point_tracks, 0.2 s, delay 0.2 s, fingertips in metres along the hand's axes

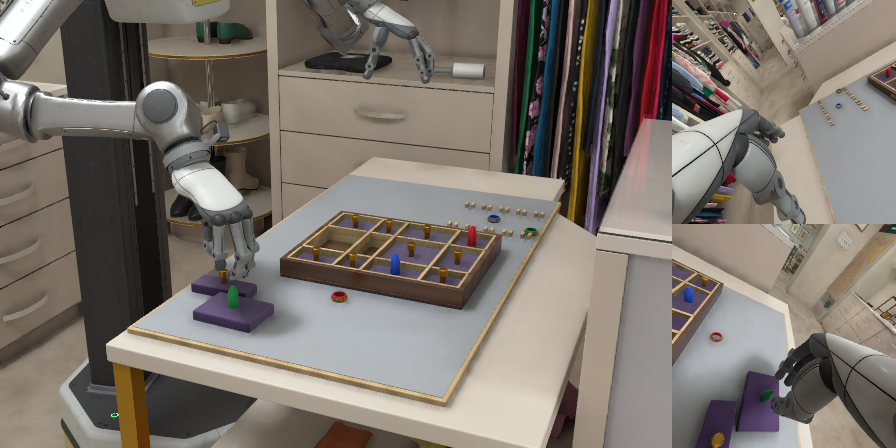R -151 58 1177, 1 93 36, 67 26 -70, 24, tips 15 30 134, 26 71 135, 6 70 135, -11 43 72. L 125 -309 1724, 0 93 36, -98 -7 19, 104, tips 9 10 133, 25 -112 135, 6 -113 135, -11 -113 131. Base. Camera 563, 0 -94 -35
0: (223.6, 183.6, 1.134)
1: (219.4, 259.6, 1.192)
2: (237.4, 268.8, 1.162)
3 thumb: (0.015, 0.030, 0.134)
4 index: (0.026, 0.071, 0.135)
5 middle: (0.006, 0.070, 0.135)
6 ring: (-0.011, 0.043, 0.072)
10: (396.7, 14.9, 1.681)
11: (365.7, 73.0, 1.735)
12: (424.9, 75.3, 1.712)
13 thumb: (0.009, 0.010, 0.133)
14 index: (0.025, -0.112, 0.135)
15 middle: (0.006, -0.113, 0.135)
16 ring: (-0.011, -0.113, 0.131)
base: (0.000, 0.000, 0.000)

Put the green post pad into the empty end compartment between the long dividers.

0: (222.7, 187.0, 1.136)
1: (217.9, 262.9, 1.194)
2: (235.9, 272.3, 1.163)
3 thumb: (0.015, 0.029, 0.135)
5 middle: (0.007, 0.070, 0.135)
